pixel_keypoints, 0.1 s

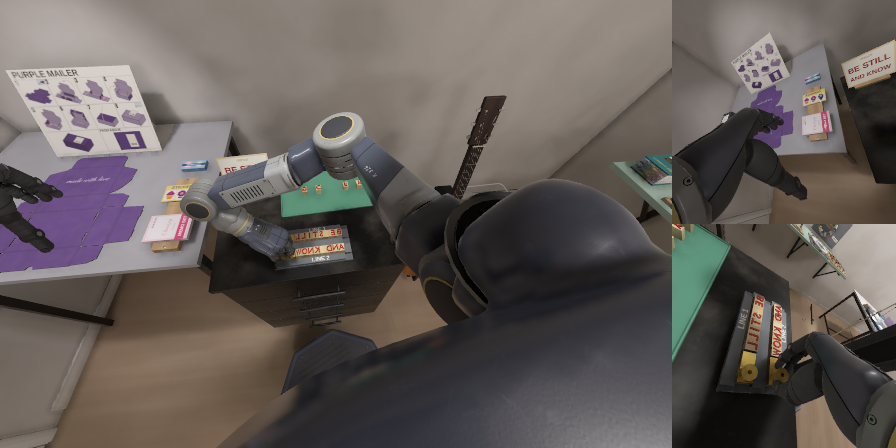R -156 72 625, 0 54 84, 98 19 -12, 16, tips 15 30 124, 24 59 125, 5 62 125, -10 43 56, -22 42 51. L -470 -11 364, 0 54 84, 51 72 -47, 96, tips 15 12 123, 21 -106 124, 4 -106 125, -13 -107 122, -28 -104 102. Base. Head -31 57. Camera 1442, 0 -54 -84

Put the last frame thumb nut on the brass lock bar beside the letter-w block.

R434504504441536502448539505t502519494i498491497m500490496r500499500l501499500 L120402501 B500500500
